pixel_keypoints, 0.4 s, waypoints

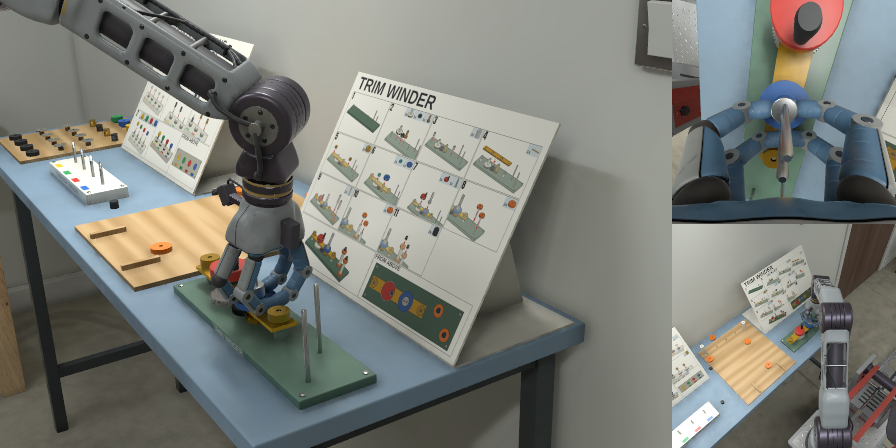R -91 100 1100, -7 89 46, 72 -27 64, 19, tips 19 -16 130, 18 18 131, -18 5 130, -18 -5 129. Base. Camera 1335, -4 -94 -35

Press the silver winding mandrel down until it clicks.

R430491500413627499441609502t500495500i500504500m500504500r500496500 B500500500
